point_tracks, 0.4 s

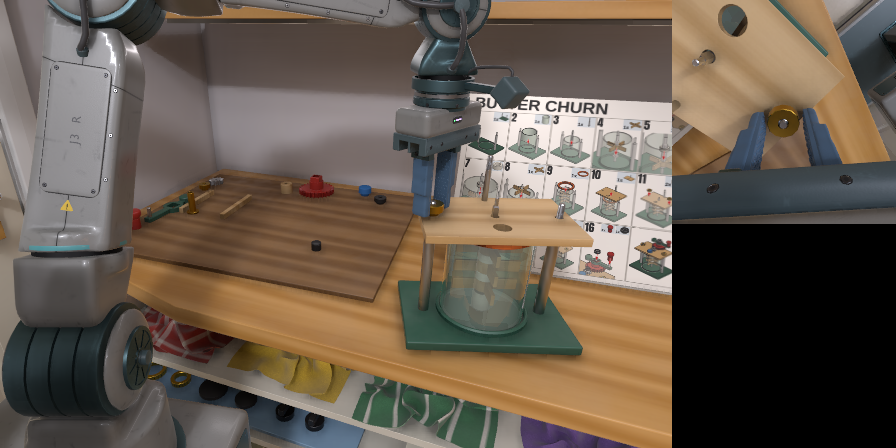R 122 -28 572, 0 91 41, -72 28 -63, 33. Base. Camera 390, 0 -91 -42
0: (439.7, 104.1, 0.523)
1: (442.9, 195.5, 0.589)
2: (418.2, 206.1, 0.555)
base: (0.000, 0.000, 0.000)

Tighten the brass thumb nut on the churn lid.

0: (440.6, 104.2, 0.523)
1: (425.3, 193.4, 0.596)
2: (438.2, 208.7, 0.548)
